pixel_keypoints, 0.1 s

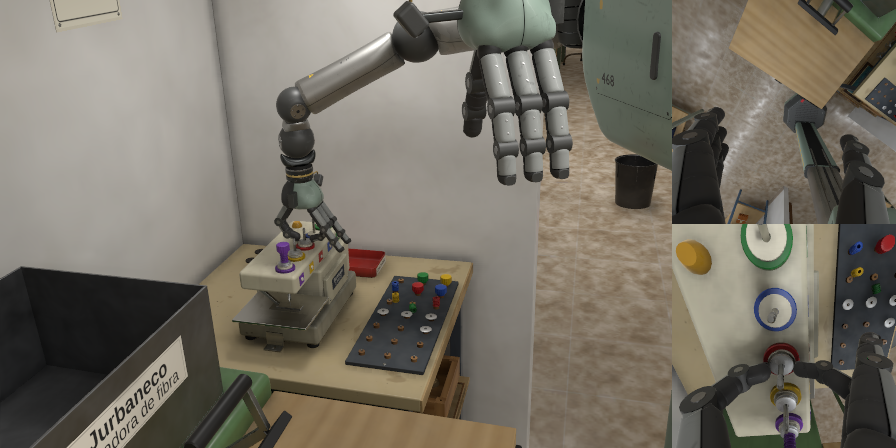R -67 38 1559, 7 92 38, 94 7 -34, 22, tips 0 -23 129, 23 89 140, 0 17 131, -23 89 140. L 151 -77 642, 7 92 37, -16 -36 92, 126, tips 0 76 145, 23 -74 147, 0 -74 147, -23 -74 147. Base. Camera 803, -7 -92 -37

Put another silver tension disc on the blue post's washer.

R465448500459522501480525499t500497500i500509493m500506500r500509493 L664172500635347500695407500 B500500500
